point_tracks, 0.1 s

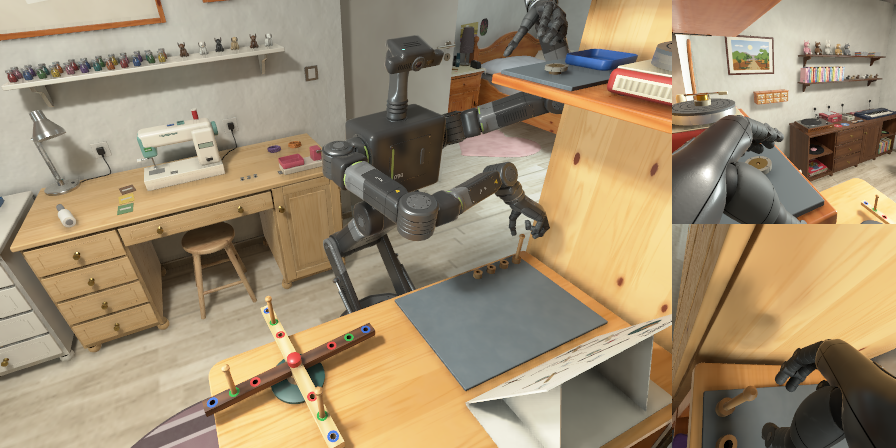R 573 26 1162, 6 83 55, 98 6 -20, 42, tips 15 18 124, 23 75 125, 6 76 125, -10 40 66, -21 39 59. L 431 -412 871, -54 84 -2, -21 -11 97, 96, tips 15 12 123, 21 -106 124, 4 -106 125, -13 -107 122, -28 -104 102. Base. Camera 848, -7 -83 -55
0: (532.2, 197.0, 1.096)
1: (512.6, 230.8, 1.168)
2: (534.6, 232.1, 1.156)
3: (0.015, 0.018, 0.124)
4: (0.023, 0.075, 0.125)
5: (0.006, 0.076, 0.125)
6: (-0.010, 0.040, 0.066)
7: (-0.021, 0.039, 0.059)
10: (551.9, -1.4, 0.873)
11: (507.5, 50.5, 0.927)
12: (543.0, 32.9, 0.815)
13: (0.015, 0.012, 0.123)
14: (0.021, -0.106, 0.124)
15: (0.004, -0.106, 0.125)
16: (-0.013, -0.107, 0.122)
17: (-0.028, -0.104, 0.102)
base: (0.000, 0.000, 0.000)

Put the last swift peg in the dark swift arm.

0: (533.5, 195.1, 1.118)
1: (514.4, 228.6, 1.189)
2: (535.8, 229.2, 1.179)
5: (0.006, 0.075, 0.125)
10: (551.8, -1.5, 0.873)
11: (507.5, 50.5, 0.927)
12: (542.9, 32.8, 0.815)
